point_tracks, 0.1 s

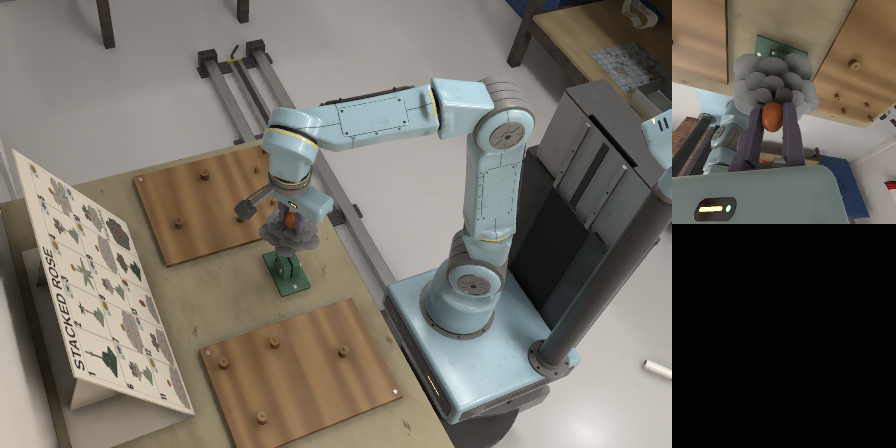R -85 -15 1278, -10 61 79, -82 -51 28, 22. Camera 1166, 11 -60 -79
0: (289.4, 167.7, 1.183)
1: (295.4, 220.3, 1.272)
2: (275.9, 208.1, 1.284)

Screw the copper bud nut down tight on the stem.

0: (291.8, 166.3, 1.186)
1: (292.2, 219.3, 1.272)
2: (283.7, 206.1, 1.288)
